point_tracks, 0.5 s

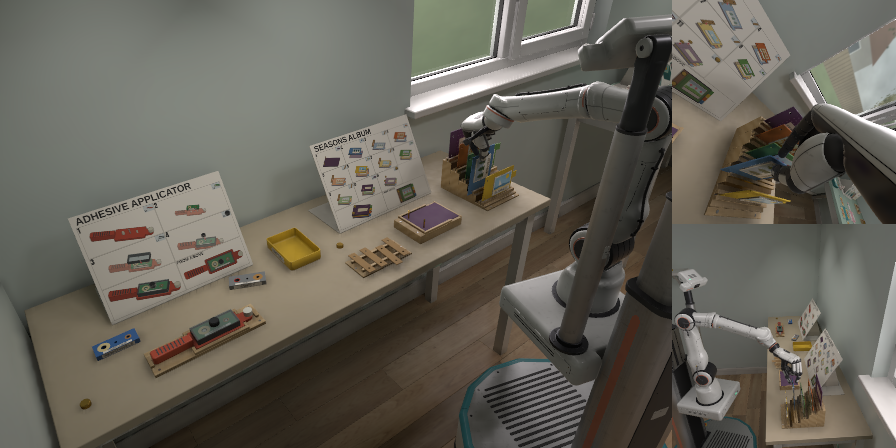R 482 -237 1677, 33 60 73, -36 -64 68, 4, tips 21 48 176, 22 85 178, 9 62 105, -14 57 94, -30 55 85. Base. Camera 924, -4 -84 -54
0: (473.8, 126.1, 1.589)
1: (480.2, 154.4, 1.669)
2: (476.2, 150.5, 1.685)
3: (0.021, 0.048, 0.176)
4: (0.022, 0.085, 0.178)
5: (0.009, 0.062, 0.105)
6: (-0.014, 0.057, 0.094)
7: (-0.030, 0.055, 0.085)
base: (0.000, 0.000, 0.000)

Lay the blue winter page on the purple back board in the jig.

0: (481.4, 120.7, 1.600)
1: (483.2, 152.5, 1.673)
2: (478.6, 149.1, 1.690)
4: (0.022, 0.085, 0.177)
6: (-0.014, 0.058, 0.093)
7: (-0.030, 0.055, 0.084)
